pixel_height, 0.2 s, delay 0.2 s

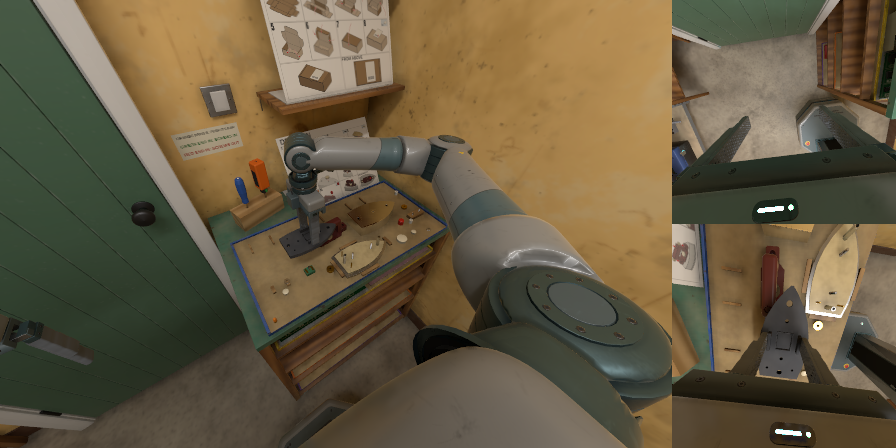R -80 495 465, 0 100 0, 55 0 -84, 60. L -532 479 88, 0 100 0, 83 0 56, 128. Base. Head -34 44. Camera 621, 0 70 71, 100 0 0

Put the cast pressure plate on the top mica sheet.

R347222124500500500490 L035380143500500500500 B500500500
